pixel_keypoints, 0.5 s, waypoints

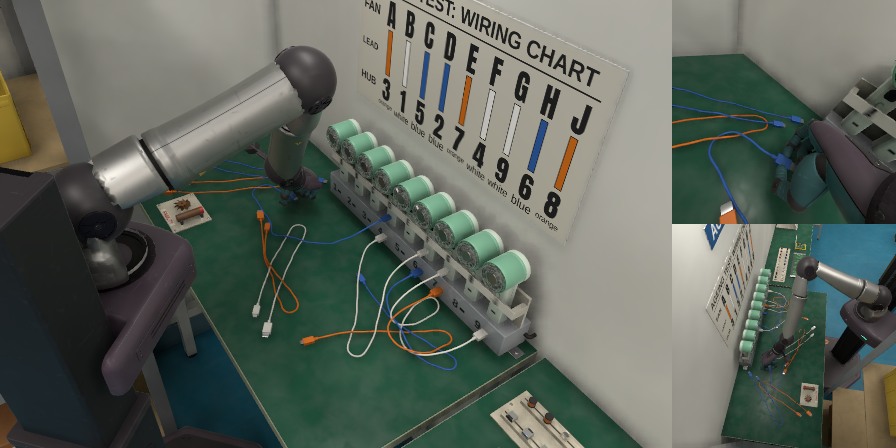R -107 -60 1415, -24 62 75, 56 -54 63, 4, tips 19 32 107, 18 59 108, 6 45 62, -10 43 56, -22 41 51. Base. Camera 901, 1 -75 -66

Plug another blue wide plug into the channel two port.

R457408506445469497446462496t500510495i502489494m500500500r500500500l500500500 B500500500
